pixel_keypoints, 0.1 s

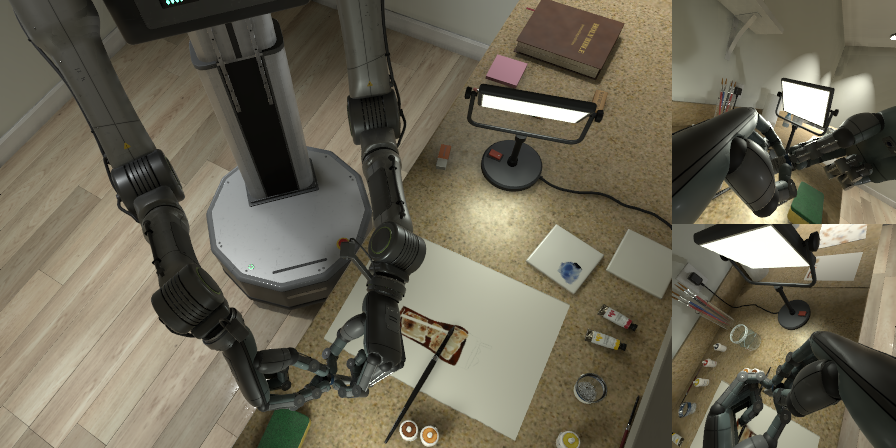R -28 241 868, 87 11 49, -18 98 9, 2, tips 18 45 148, 29 65 150, 8 64 148, -11 48 70, -25 48 64. L -7 255 884, -65 73 21, -39 -55 74, 5, tips 21 -39 128, 22 -69 129, 8 -53 75, -12 -51 66, -26 -50 60. Camera 1936, -9 -47 -88

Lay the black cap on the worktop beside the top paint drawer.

R408729503480719506480736497t502511496i498492497m500497499r499501497l500501497 L545660500493730498497744502t501492496i501507497m500501501r500500500l501501501
